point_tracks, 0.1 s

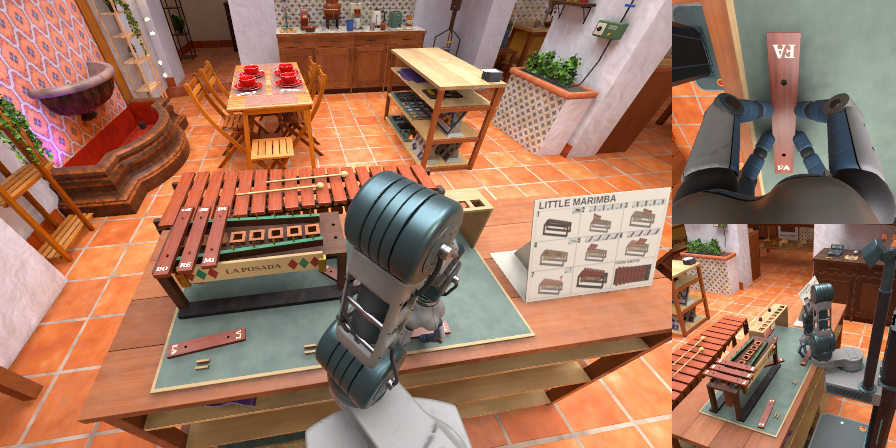R 197 276 723, 0 73 68, 61 -54 58, 44, tips 0 -32 156, 31 0 156, 0 31 157, -32 0 156. Base. Head -8 43. Camera 723, 0 -73 -68
0: (420.3, 304.5, 0.642)
1: (405.0, 338.6, 0.705)
2: (416.2, 319.8, 0.742)
3: (0.000, -0.032, 0.156)
4: (0.031, 0.000, 0.156)
5: (0.000, 0.031, 0.157)
6: (-0.032, 0.000, 0.156)
base: (0.000, 0.000, 0.000)
head: (-0.138, 0.749)

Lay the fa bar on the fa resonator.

0: (421.0, 302.9, 0.637)
1: (406.8, 335.1, 0.704)
2: (415.5, 320.6, 0.733)
3: (0.000, -0.014, 0.149)
4: (0.004, 0.000, 0.143)
5: (0.000, 0.004, 0.143)
6: (-0.004, 0.000, 0.143)
